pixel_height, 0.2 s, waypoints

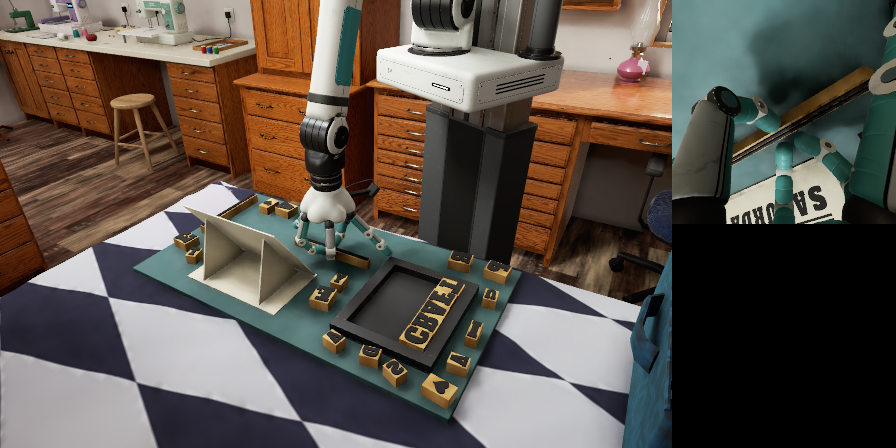R -31 539 787, 0 100 0, -54 0 -84, 21, tips 0 -19 133, 113 -37 129, 11 15 133, -11 15 133, -110 -35 132. Base. Camera 567, -2 52 86, 100 4 0

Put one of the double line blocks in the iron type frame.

R329250028500500500499t500501500i500500500m500499500r501499500l496499496
